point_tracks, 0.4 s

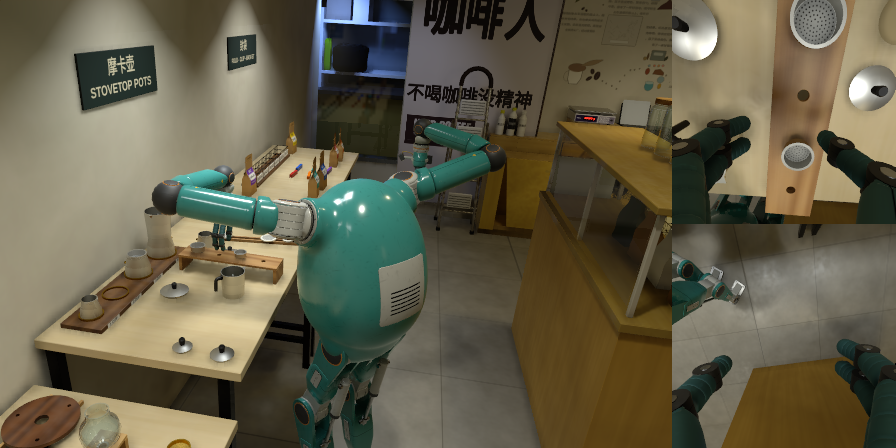R 318 -142 1986, -4 92 38, 27 -36 89, 100, tips 0 -60 145, 12 58 146, -12 58 147. L -385 60 1746, -7 93 37, 17 -36 92, 64, tips 0 41 146, 12 -40 147, -12 -41 147. Base. Camera 1734, 5 -92 -39
0: (419.1, 157.0, 1.940)
1: (414.0, 191.4, 1.932)
2: (417.9, 182.3, 2.040)
3: (0.000, -0.060, 0.145)
4: (0.012, 0.058, 0.146)
5: (-0.012, 0.058, 0.147)
10: (222.8, 207.8, 1.701)
11: (227.8, 235.8, 1.784)
12: (218.8, 245.3, 1.707)
13: (0.000, 0.041, 0.146)
14: (0.012, -0.040, 0.147)
15: (-0.012, -0.041, 0.147)
base: (0.000, 0.000, 0.000)

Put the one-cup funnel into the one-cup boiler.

0: (419.1, 156.9, 1.940)
1: (414.0, 191.4, 1.932)
2: (417.9, 182.3, 2.040)
3: (0.000, -0.060, 0.146)
5: (-0.012, 0.058, 0.146)
10: (239.2, 210.8, 1.716)
11: (244.0, 238.6, 1.799)
12: (234.9, 247.9, 1.722)
